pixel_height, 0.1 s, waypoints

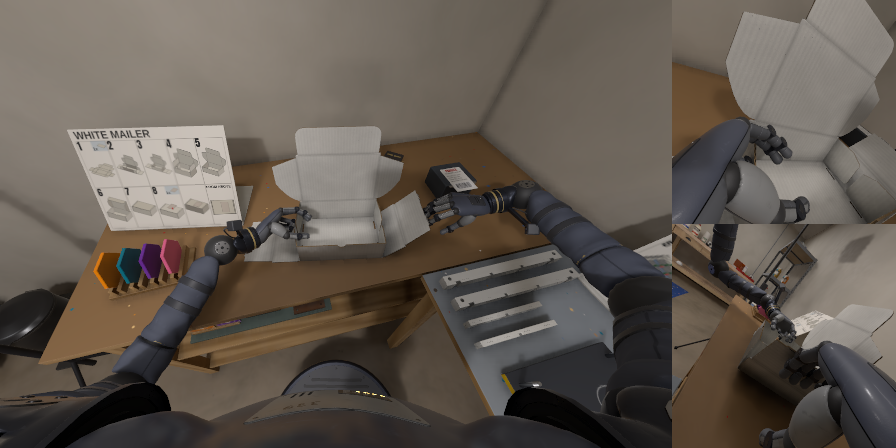R 284 507 386, -55 83 -3, -83 -55 -4, 60, tips 15 10 124, 21 84 125, 4 85 125, -12 87 122, -27 86 109. L -88 509 391, 94 35 2, -2 10 -99, 46, tips 19 -16 125, 24 -77 125, 8 -78 125, -10 -41 64, -21 -39 58. Base. Head 1 52. Camera 586, 0 79 62, 100 0 0

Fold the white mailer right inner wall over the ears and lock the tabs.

R416225083500500506489t501511499i500495500m500498500r500494500l500498500 L305227072499500499499t496500500i500501500m499501500r501500499l500500499 B500500500 E501498
